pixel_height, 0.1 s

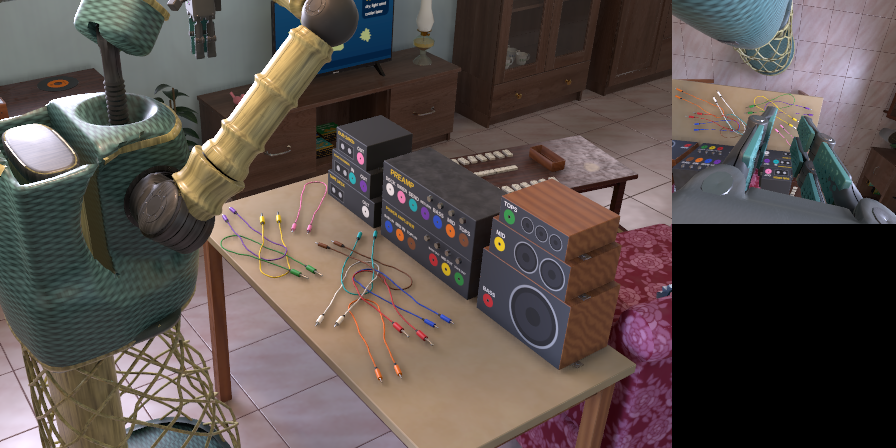R -325 724 2041, 0 100 0, -40 0 92, 30. Base. Camera 1350, 1 52 86, 100 -1 0

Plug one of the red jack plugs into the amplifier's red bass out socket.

R218066587500511500500 B500500500
